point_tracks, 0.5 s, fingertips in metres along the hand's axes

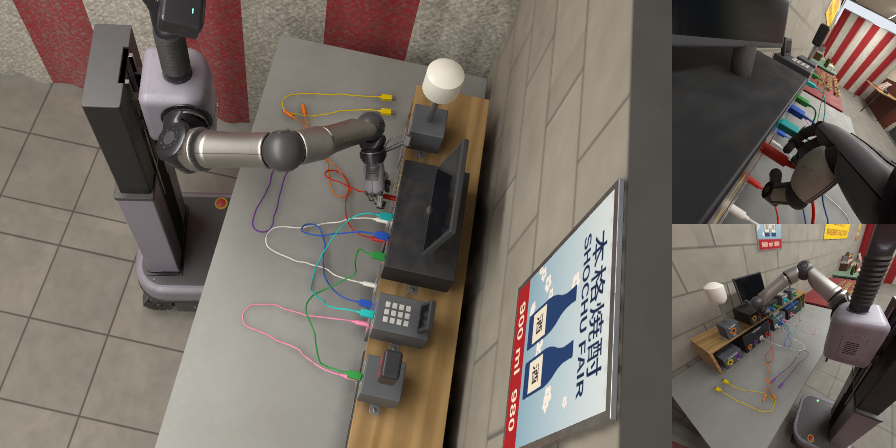R 127 -66 1799, 32 48 82, -24 87 -42, 15, tips 14 20 91, 14 59 91, 6 37 61, -9 34 54. Base. Camera 1816, 7 -42 -91
0: (371.9, 171.8, 1.701)
1: (386.4, 191.3, 1.807)
2: (383.5, 203.1, 1.792)
3 thumb: (0.014, 0.020, 0.091)
4 index: (0.014, 0.059, 0.091)
5 middle: (0.006, 0.037, 0.061)
6 ring: (-0.009, 0.034, 0.054)
base: (0.000, 0.000, 0.000)

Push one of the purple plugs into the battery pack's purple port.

0: (339.4, 155.2, 1.664)
1: (356.1, 175.7, 1.770)
2: (353.1, 187.7, 1.755)
5 middle: (0.006, 0.037, 0.062)
6 ring: (-0.009, 0.034, 0.055)
